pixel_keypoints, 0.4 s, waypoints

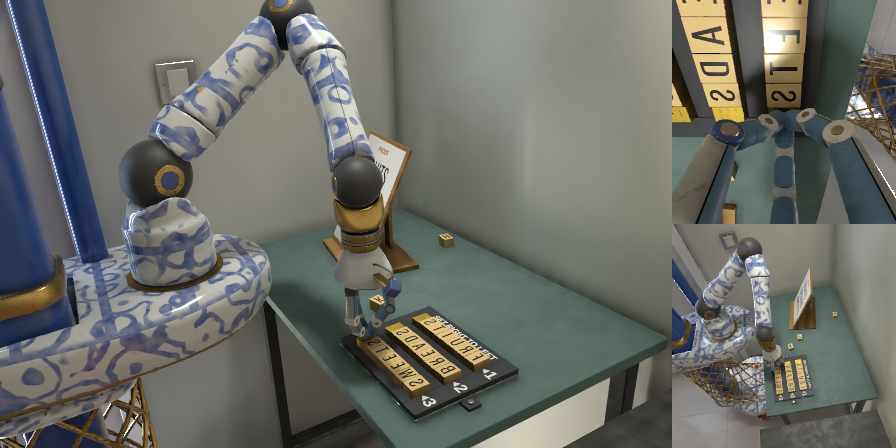R 50 171 871, 7 93 37, -100 5 7, 0, tips 0 -6 146, 6 3 146, -5 3 146. Base. Camera 523, -8 -93 -36

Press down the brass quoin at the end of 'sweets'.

R523552503546649500509651504t500477500i520512501m480511500 B500500500
